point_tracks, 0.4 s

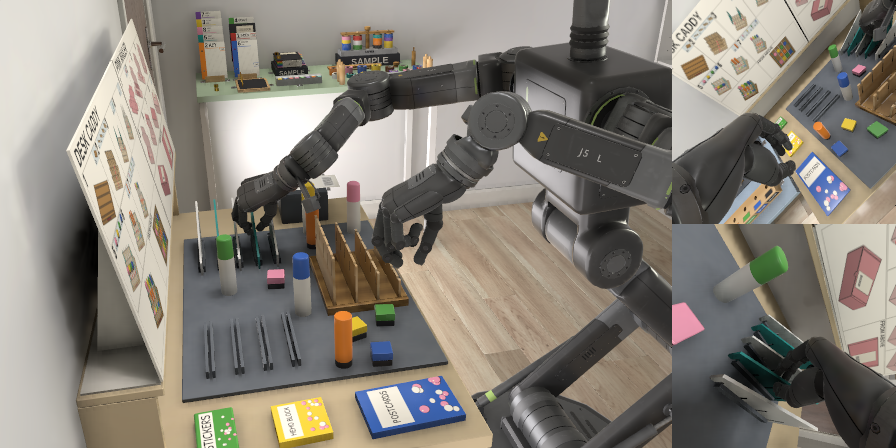R -169 5 1384, -15 61 78, -97 6 -23, 6, tips 15 36 124, 23 57 126, 7 57 126, -10 40 66, -22 39 60. L 99 42 909, 2 90 44, 100 1 -6, 14, tips 15 -32 125, 23 -62 125, 6 -61 126, -10 -40 66, -21 -39 59. Base. Camera 676, -2 -90 -44
0: (256.8, 187.6, 1.291)
1: (259.8, 225.0, 1.387)
2: (247.2, 225.7, 1.381)
3: (0.015, 0.036, 0.124)
4: (0.023, 0.057, 0.126)
5: (0.007, 0.057, 0.126)
6: (-0.010, 0.040, 0.066)
7: (-0.022, 0.039, 0.060)
10: (410.2, 171.9, 0.857)
11: (419.8, 254.1, 0.908)
12: (394.8, 253.8, 0.910)
13: (0.015, -0.032, 0.125)
14: (0.023, -0.062, 0.125)
15: (0.006, -0.061, 0.126)
16: (-0.010, -0.040, 0.066)
17: (-0.021, -0.039, 0.059)
base: (0.000, 0.000, 0.000)

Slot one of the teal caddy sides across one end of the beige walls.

0: (257.2, 188.4, 1.291)
1: (258.6, 225.7, 1.387)
2: (249.0, 226.3, 1.382)
3: (0.016, 0.043, 0.122)
4: (0.023, 0.049, 0.124)
5: (0.006, 0.052, 0.124)
6: (-0.010, 0.040, 0.065)
7: (-0.021, 0.039, 0.059)
10: (410.3, 171.9, 0.857)
11: (419.9, 254.1, 0.908)
12: (395.0, 253.8, 0.910)
17: (-0.021, -0.040, 0.059)
